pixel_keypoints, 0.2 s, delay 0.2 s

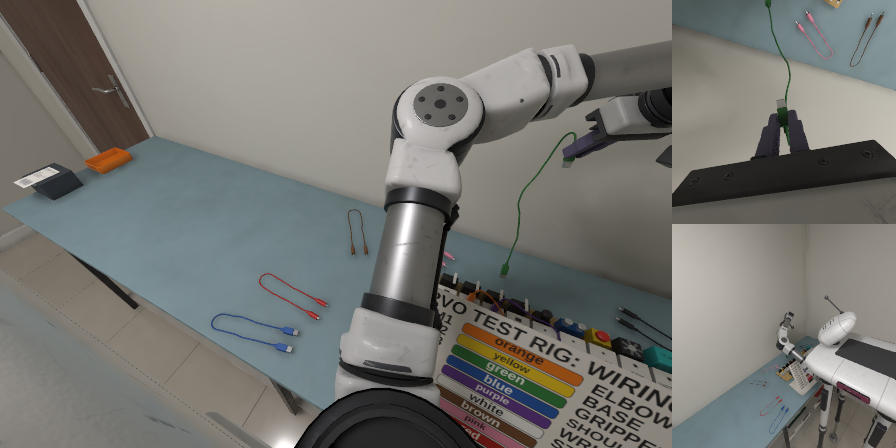R 449 -136 489, -6 22 97, -100 6 -7, 13. Base. Camera 644, 0 -71 -71

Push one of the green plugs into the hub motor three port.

R829379558746428541739431536 B500500500
